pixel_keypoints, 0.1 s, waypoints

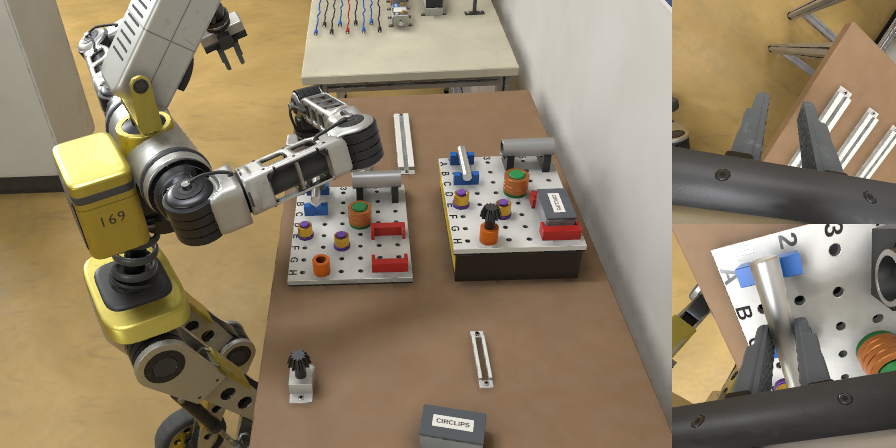R -45 -91 1596, 6 79 61, 100 -4 -6, 19. L -261 -416 1795, 21 54 81, 90 -43 6, 26. Base. Camera 976, -6 -79 -61

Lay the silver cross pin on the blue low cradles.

R474370504474439503483438504 L382202500406251500390262500 B500500500
